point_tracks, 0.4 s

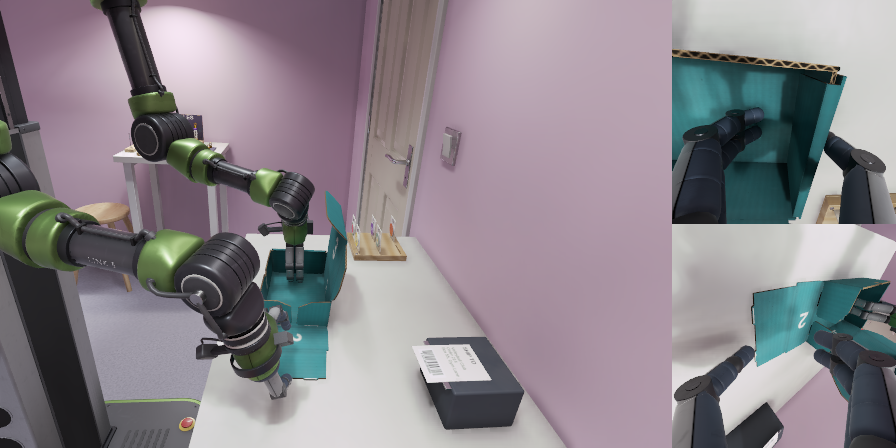R -88 208 592, 15 40 91, -19 -89 42, 66, tips 0 -42 146, 12 41 147, -12 41 147. L -99 113 905, -3 90 44, -5 -44 90, 47, tips 0 33 146, 12 -30 146, -12 -32 147. Base. Camera 1304, 7 -92 -39
0: (255.5, 343.8, 0.483)
1: (284.3, 379.0, 0.574)
2: (277.5, 324.5, 0.610)
3: (0.000, -0.042, 0.146)
4: (0.012, 0.041, 0.147)
5: (-0.012, 0.041, 0.147)
10: (294.1, 225.0, 0.852)
11: (295.7, 261.2, 0.935)
12: (294.4, 276.0, 0.875)
13: (0.000, 0.033, 0.146)
14: (0.012, -0.030, 0.146)
15: (-0.012, -0.032, 0.147)
base: (0.000, 0.000, 0.000)

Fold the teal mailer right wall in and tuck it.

0: (258.7, 344.3, 0.484)
1: (286.9, 379.3, 0.574)
2: (280.0, 324.8, 0.610)
10: (292.9, 230.7, 0.855)
11: (295.0, 263.8, 0.947)
12: (293.5, 282.9, 0.873)
14: (0.012, -0.053, 0.149)
15: (-0.012, -0.039, 0.148)
